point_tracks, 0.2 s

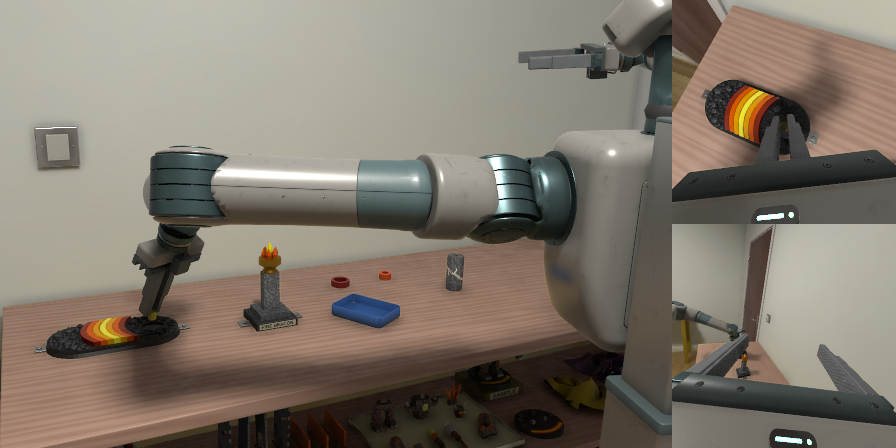R 410 -348 1397, -99 2 13, 11 -32 94, 128. L -370 166 1311, -40 79 47, 57 -20 80, 14. Base. Camera 552, 2 -97 -25
0: (587.0, 56.0, 1.382)
1: (534.2, 62.4, 1.327)
2: (522.8, 56.1, 1.466)
10: (165.7, 260.6, 1.254)
11: (155.9, 303.9, 1.324)
12: (142.5, 309.0, 1.297)
base: (0.000, 0.000, 0.000)

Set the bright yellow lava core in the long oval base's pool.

0: (587.1, 56.1, 1.381)
1: (534.2, 62.4, 1.327)
2: (522.9, 56.1, 1.466)
10: (165.9, 263.2, 1.255)
11: (155.2, 306.7, 1.324)
12: (143.6, 311.0, 1.301)
